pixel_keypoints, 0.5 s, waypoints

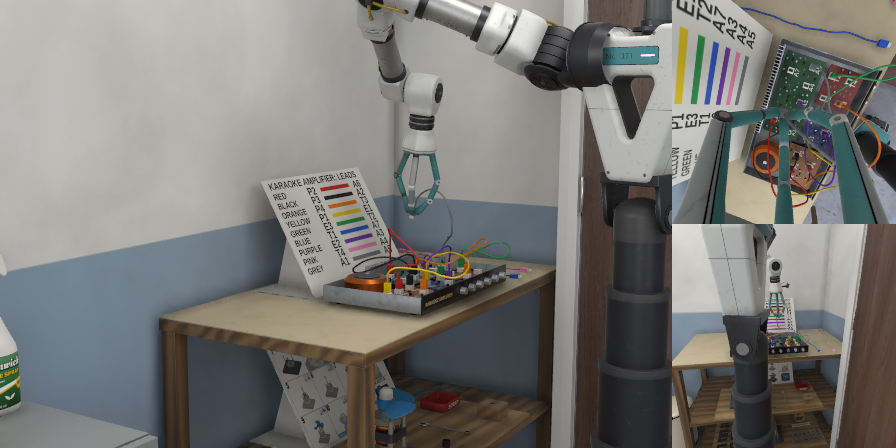R 186 -34 2394, -7 95 31, 70 27 -66, 6, tips 0 -13 199, 7 8 198, -4 2 197. Base. Camera 1345, 0 -99 -15

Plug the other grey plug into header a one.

R559422468565497463571497464t500507498i495492498m503498499 B500500500
